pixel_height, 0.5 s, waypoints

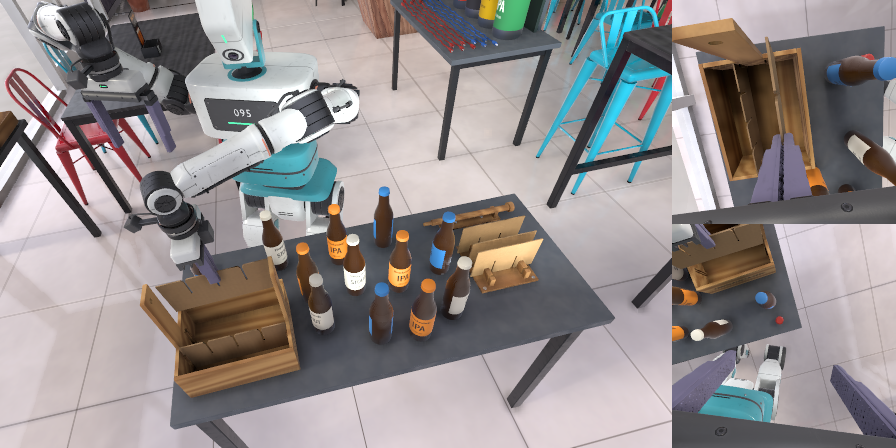R -481 483 741, 0 100 0, -98 0 22, 128. L -323 683 501, 4 100 3, -22 -2 97, 2. Base. Camera 936, -5 73 68, 100 7 0

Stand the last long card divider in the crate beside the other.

R143142453 L216288221499500501498 B500500500
